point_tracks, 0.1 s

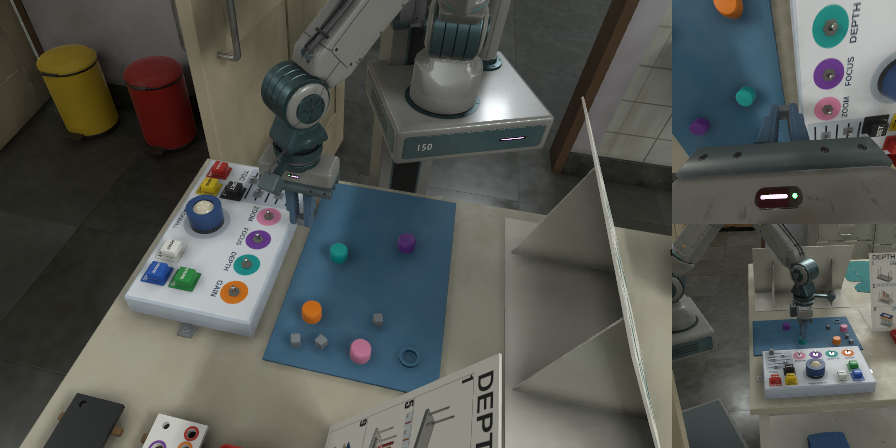R -55 -12 793, -1 69 73, -96 -21 18, 13. Camera 645, 1 -68 -73
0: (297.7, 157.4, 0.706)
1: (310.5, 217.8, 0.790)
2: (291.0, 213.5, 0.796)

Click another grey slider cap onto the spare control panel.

0: (282.3, 135.9, 0.732)
1: (292.7, 195.2, 0.818)
2: (281.1, 192.9, 0.821)
